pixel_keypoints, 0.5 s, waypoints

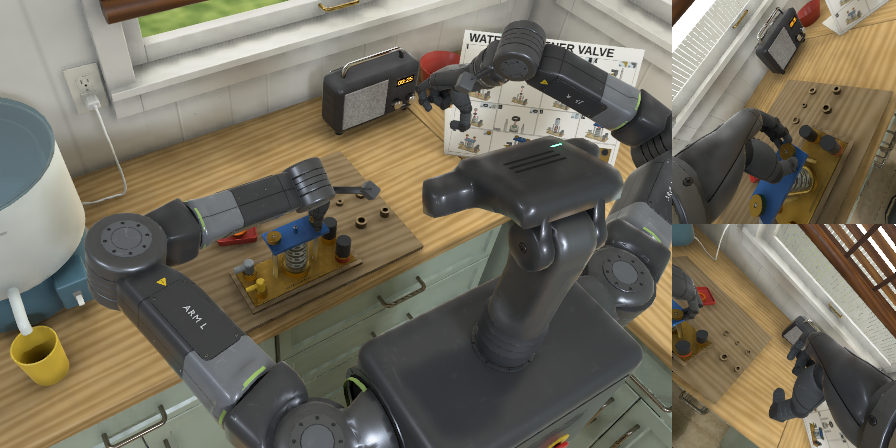R 196 -195 1096, -5 66 75, -67 -58 47, 31, tips 16 15 107, 16 78 108, 6 44 74, -10 40 66, -21 39 60. L -37 -12 1127, -5 65 76, 0 76 -65, 22, tips 18 -27 124, 24 -64 125, 5 -64 124, -10 -43 56, -22 -42 51. Base. Camera 994, 5 -65 -75

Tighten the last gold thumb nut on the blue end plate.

R615262500611353501593335499t500501500i500499500m500500500r500500499l499500499 L481423500480505496480474503t498505500i500494500m501493500r500501504l500502503 B500500500
